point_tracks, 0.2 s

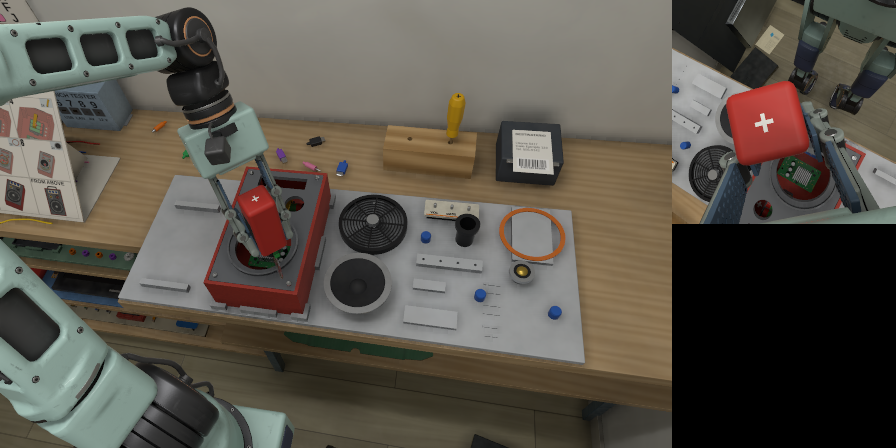R -102 12 733, 30 81 50, -85 46 -24, 41. Base. Camera 862, -9 -56 -82
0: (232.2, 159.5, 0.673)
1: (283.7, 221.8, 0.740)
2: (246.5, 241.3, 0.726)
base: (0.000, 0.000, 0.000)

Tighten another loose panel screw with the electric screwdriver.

0: (237.7, 161.7, 0.676)
1: (285.7, 225.4, 0.741)
2: (254.2, 241.3, 0.730)
